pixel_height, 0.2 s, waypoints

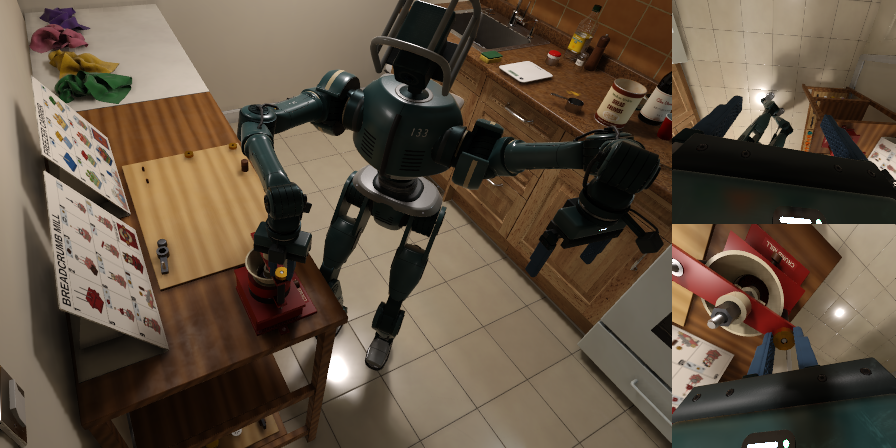R -40 779 618, 0 100 -1, 97 0 -24, 27. L 454 556 503, 0 100 0, -95 0 -32, 110. Base. Camera 989, 7 71 71, 99 -10 0

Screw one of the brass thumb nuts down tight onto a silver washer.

R281271210500594499473 L560261433500500501500
